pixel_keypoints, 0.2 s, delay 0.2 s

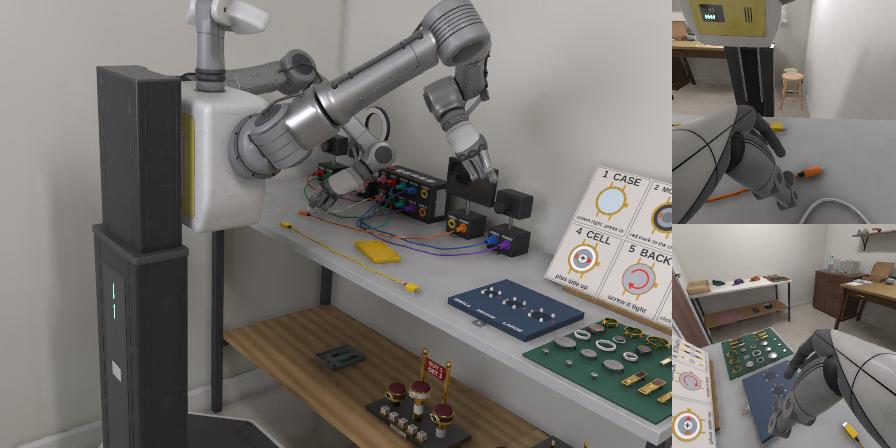R 353 -99 1614, 53 83 21, -13 32 -94, 16, tips 16 28 122, 18 74 123, 7 47 80, -11 43 72. L -53 -53 2069, -53 63 57, 58 -23 79, 11, tips 16 -31 122, 18 -70 123, 7 -47 80, -11 -43 72. Base. Camera 655, 6 -95 -32

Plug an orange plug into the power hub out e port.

R630364500656429498657434502t500500500i500499500m500500500r500500500 L501430502t500500500i500500500m499500500r500500500 B500500500
